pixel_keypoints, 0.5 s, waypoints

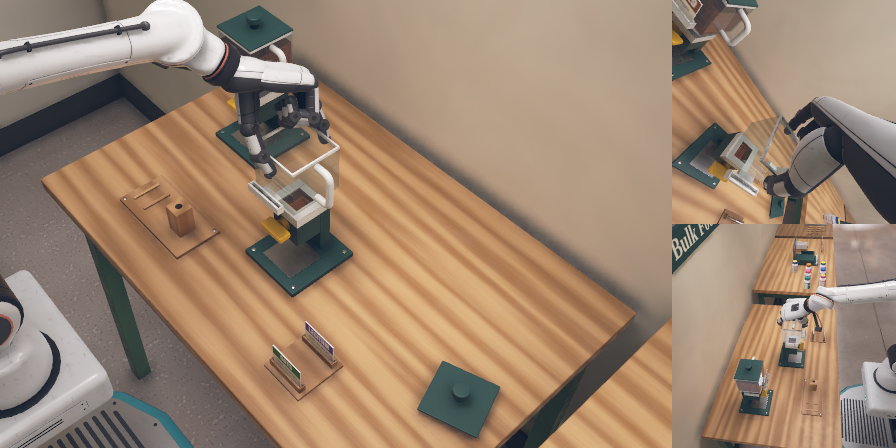R -66 -120 1296, 29 84 47, 74 -51 45, 63, tips 22 11 177, 21 126 178, 9 64 89, -15 61 79, -31 59 72. Base. Camera 1169, 1 -66 -75

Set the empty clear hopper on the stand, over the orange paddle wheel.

R435295506442409509473381503t501520499i501479500m500500500r500501500l501500500
